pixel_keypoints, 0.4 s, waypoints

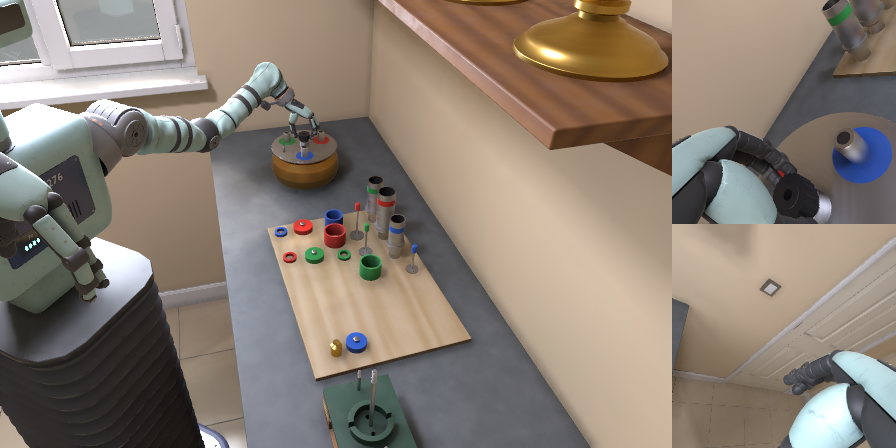R -236 33 423, 0 79 62, 91 26 -33, 81, tips 13 -10 103, 18 89 104, 3 90 105. L -100 -275 1593, 0 79 62, -100 -4 6, 36, tips 13 -16 104, 20 -64 106, 5 -64 105. Base. Camera 920, 0 -79 -62

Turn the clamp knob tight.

R152364498170534499259586499 L464313497459371488475360511t500501500m500500500 B500500500
